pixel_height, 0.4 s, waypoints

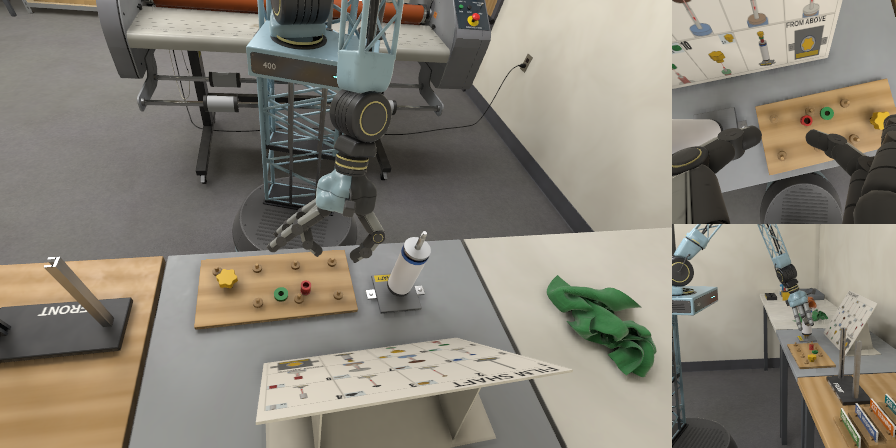R 62 558 404, -5 91 -41, -100 -1 10, 56, tips 0 -41 165, 30 125 157, 0 38 167, -30 124 157. Base. Camera 701, 8 75 65, 99 -11 0

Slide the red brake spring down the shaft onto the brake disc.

R305276075481538505501t500500500i500500500m500500500r500500500 B500500500
